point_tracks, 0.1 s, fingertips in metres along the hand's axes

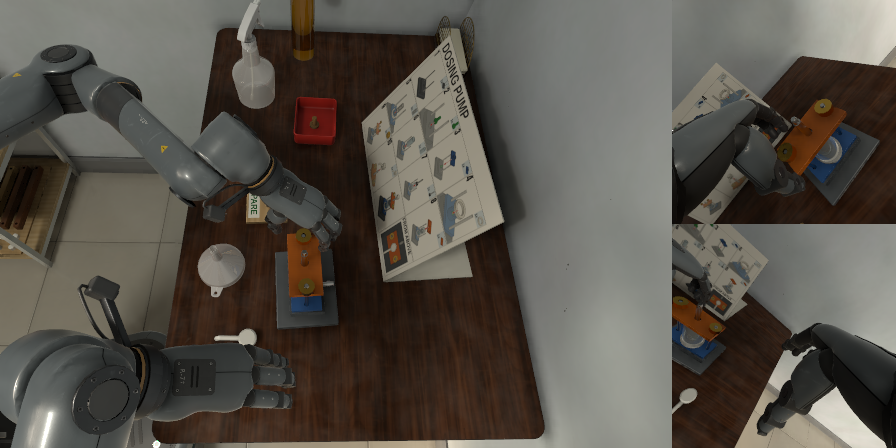R -123 188 526, 0 45 89, 100 -8 4, 96, tips 17 -13 122, 29 103 124, 6 107 125, -18 107 121. L -62 18 745, -6 44 90, -97 -25 6, 69, tips 17 -4 123, 28 -90 125, 6 -91 124, -16 -88 121. Camera 844, 5 -45 -89
0: (209.0, 358.6, 0.419)
1: (187.6, 379.5, 0.523)
2: (282.1, 370.9, 0.528)
3 thumb: (0.017, -0.013, 0.122)
4 index: (0.029, 0.103, 0.124)
5 middle: (0.006, 0.107, 0.125)
6 ring: (-0.018, 0.107, 0.121)
10: (298.6, 199.6, 0.637)
11: (275.2, 226.8, 0.747)
12: (324.2, 239.8, 0.742)
13 thumb: (0.017, -0.004, 0.123)
14 index: (0.028, -0.090, 0.125)
15 middle: (0.006, -0.091, 0.124)
16 ring: (-0.016, -0.088, 0.121)

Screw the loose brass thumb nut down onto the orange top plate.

0: (209.1, 358.7, 0.419)
1: (187.7, 379.6, 0.523)
2: (282.1, 371.0, 0.528)
4 index: (0.029, 0.106, 0.123)
10: (298.9, 199.8, 0.637)
11: (273.8, 226.5, 0.748)
12: (326.2, 240.4, 0.742)
13 thumb: (0.017, -0.001, 0.123)
14 index: (0.027, -0.093, 0.124)
15 middle: (0.006, -0.092, 0.124)
16 ring: (-0.017, -0.092, 0.121)
